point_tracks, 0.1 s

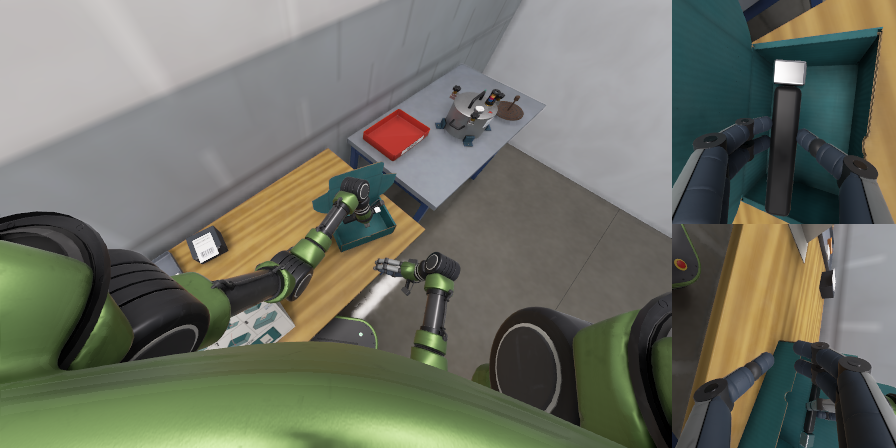R 165 164 851, -82 -2 57, -47 -54 -70, 21, tips 0 -20 146, 12 18 147, -12 18 147. L 114 -42 957, 12 2 99, 34 94 -6, 25, tips 0 21 145, 12 -21 146, -12 -21 146. Base. Camera 952, 0 -46 -89
0: (411.3, 271.1, 0.782)
1: (380.7, 268.9, 0.865)
2: (377.0, 264.4, 0.836)
3: (0.000, -0.020, 0.146)
4: (0.012, 0.018, 0.147)
5: (-0.012, 0.018, 0.147)
10: (361.8, 210.9, 0.838)
11: (363.8, 218.0, 0.955)
12: (360.1, 208.1, 0.958)
13: (0.000, 0.021, 0.145)
14: (0.012, -0.021, 0.146)
15: (-0.012, -0.021, 0.146)
base: (0.000, 0.000, 0.000)

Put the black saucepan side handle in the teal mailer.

4: (0.012, 0.018, 0.146)
5: (-0.012, 0.019, 0.147)
10: (361.5, 210.8, 0.838)
11: (363.0, 216.3, 0.956)
12: (360.5, 209.6, 0.958)
13: (0.000, 0.010, 0.141)
14: (0.012, -0.011, 0.143)
15: (-0.012, -0.012, 0.144)
